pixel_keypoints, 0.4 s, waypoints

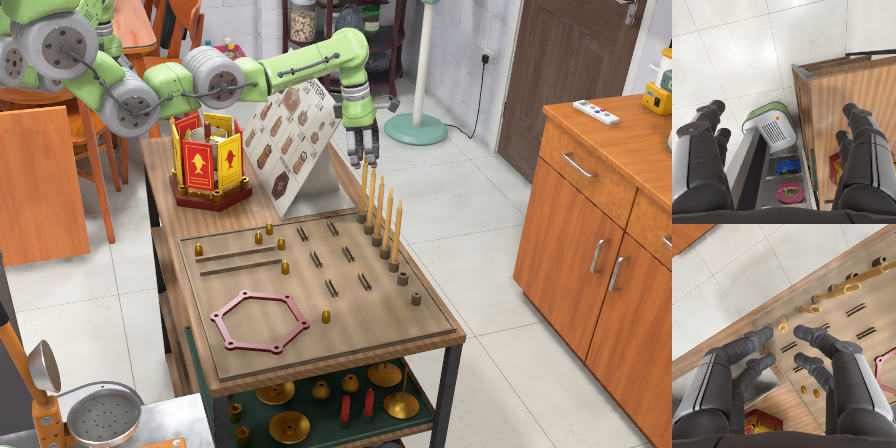R 67 -146 1702, 16 84 52, -18 54 -82, 22, tips 18 -19 147, 18 19 147, -18 19 147, -18 -19 147. L -605 -364 2043, -4 83 55, 99 -3 13, 126, tips 18 74 147, 18 -74 147, -18 -74 147, -18 74 147. Base. Camera 1028, 4 -83 -56

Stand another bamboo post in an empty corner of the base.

R519345510528411508527423511i500500500m500500500r500500500 L268231500301295500245296500 B500500500
